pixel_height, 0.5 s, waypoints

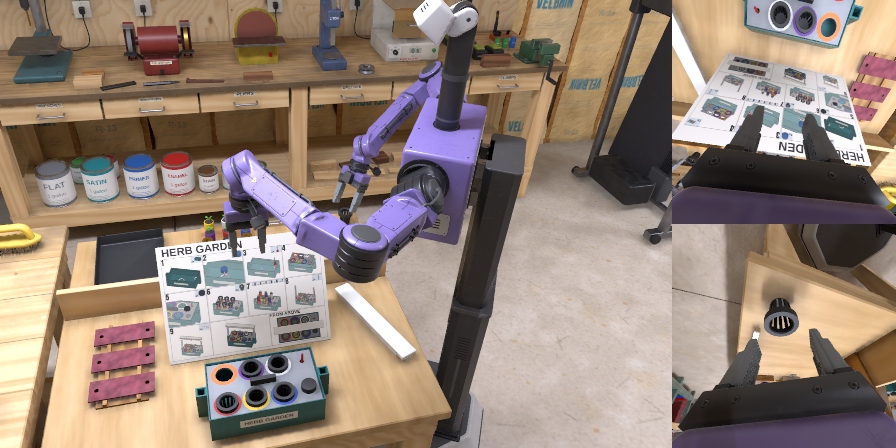R 75 1073 1603, -30 91 -30, 70 -1 -71, 68. L -173 839 1054, 0 100 0, -97 0 -25, 54. Base. Camera 1152, 2 59 81, 100 -4 0

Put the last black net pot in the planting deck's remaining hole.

R344210051500500500500 L247247313500500500500 B500500500
